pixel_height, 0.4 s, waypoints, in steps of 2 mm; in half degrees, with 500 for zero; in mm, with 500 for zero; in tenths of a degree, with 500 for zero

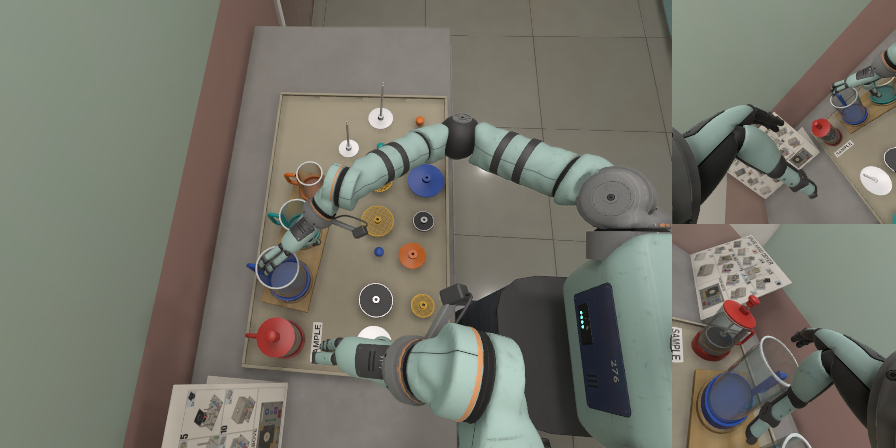R -146 794 195, -27 94 -20, -77 -33 -55, 81, tips 13 -25 94, 18 104 94, 3 106 95. L -4 543 3, 0 100 0, 100 0 -7, 81, tips 13 10 103, 18 -89 104, 3 -90 105. Base. Camera 1854, -6 95 32, 100 7 0

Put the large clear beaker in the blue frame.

R279264533511500485500t500501500i500494505m500495504 L360352655500500500500 B500500500
